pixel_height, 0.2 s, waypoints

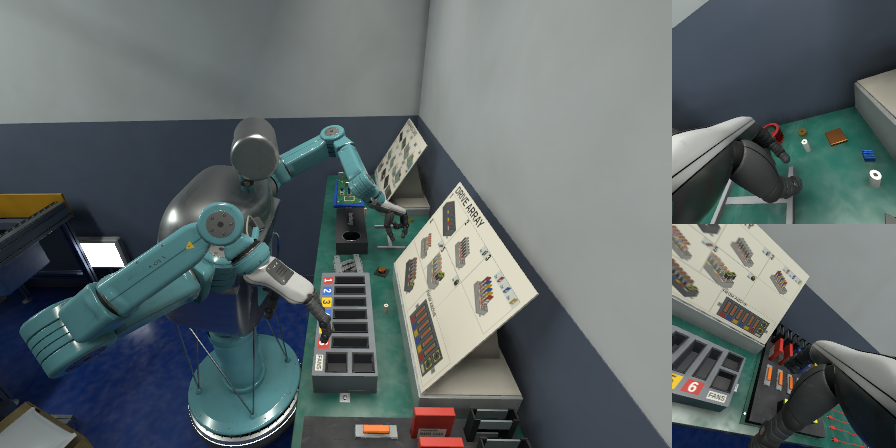R -84 460 426, 0 100 0, 92 0 -39, 96, tips 15 -12 123, 21 106 124, 4 106 125. L 194 632 962, 11 96 -26, -92 0 -40, 13, tips 15 -27 124, 16 -67 126, 7 -44 74. Base. Camera 701, -1 52 86, 100 3 0

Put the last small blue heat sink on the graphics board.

R295321241500500500500t500500500i500500500 L404245070496495497501t500500500i500500500m500500500 B500500500
